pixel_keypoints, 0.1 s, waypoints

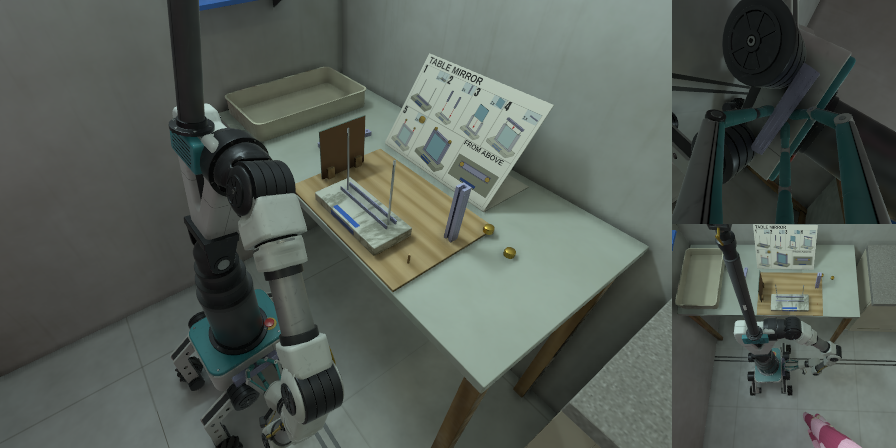R -256 462 1230, -57 -20 80, -23 -89 -39, 21, tips 0 -23 199, 10 9 197, -11 8 197. Base. Camera 1530, -2 -73 -69

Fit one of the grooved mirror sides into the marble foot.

R436742499421717497418708501t500516495i497488498m504489498 B500501500
